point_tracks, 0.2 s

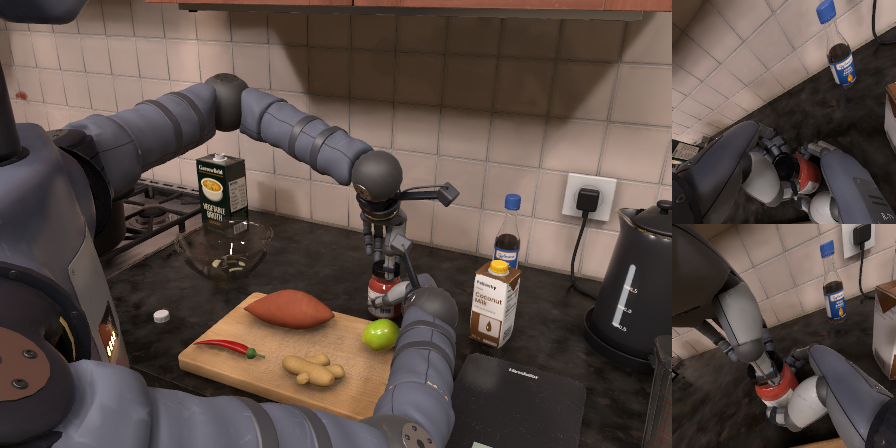R 90 127 990, -57 24 78, 74 -27 62, 52, tips 16 14 125, 24 81 125, 6 81 126, -10 43 56, -22 42 51. L 96 71 971, 0 92 40, -22 39 -90, 41, tips 16 -17 124, 22 -70 125, 5 -76 124, -13 -69 122, -28 -69 109. Camera 541, 0 -92 -39
0: (434.9, 284.8, 0.896)
1: (372.1, 302.6, 0.968)
2: (399.9, 288.4, 1.012)
3: (0.016, 0.014, 0.125)
4: (0.024, 0.081, 0.125)
5: (0.006, 0.081, 0.126)
6: (-0.010, 0.043, 0.056)
7: (-0.022, 0.042, 0.051)
10: (393.7, 199.4, 0.923)
11: (388.2, 272.5, 0.944)
12: (392.9, 256.6, 0.998)
13: (0.016, -0.017, 0.124)
14: (0.022, -0.070, 0.125)
15: (0.005, -0.076, 0.124)
16: (-0.013, -0.069, 0.122)
17: (-0.028, -0.069, 0.109)

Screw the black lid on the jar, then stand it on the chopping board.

0: (434.7, 284.7, 0.897)
1: (374.9, 301.0, 0.973)
2: (396.9, 289.8, 1.009)
3: (0.018, 0.046, 0.117)
4: (0.023, 0.065, 0.123)
5: (0.006, 0.067, 0.122)
7: (-0.021, 0.041, 0.052)
10: (393.1, 200.4, 0.922)
11: (385.6, 271.2, 0.950)
12: (394.4, 259.9, 0.989)
13: (0.015, -0.040, 0.119)
14: (0.021, -0.059, 0.122)
15: (0.005, -0.069, 0.123)
16: (-0.012, -0.065, 0.121)
17: (-0.028, -0.070, 0.109)
